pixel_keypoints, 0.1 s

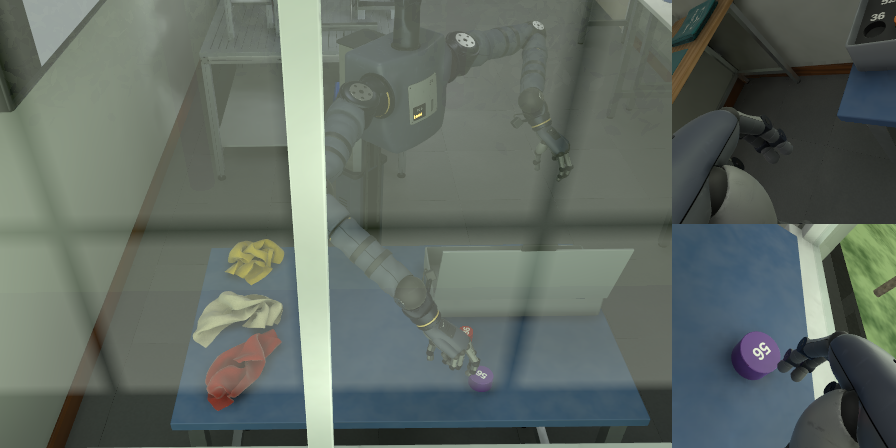R 263 319 1560, 1 79 61, 92 23 -32, 77, tips 15 1 125, 24 92 125, 6 93 126, -10 40 66, -21 39 60. L 640 -158 2030, 2 80 60, -72 -41 56, 60, tips 15 -9 124, 24 -84 125, 7 -85 125, -10 -40 66, -21 -39 60. Base. Camera 1272, -2 -80 -60

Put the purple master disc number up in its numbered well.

R631652501604698501649716500t500500500i500500500m500500500r500500499l500500500 L717368500699414499721427501t500500500i500500500m500500500r500500500l500500500 B500500500
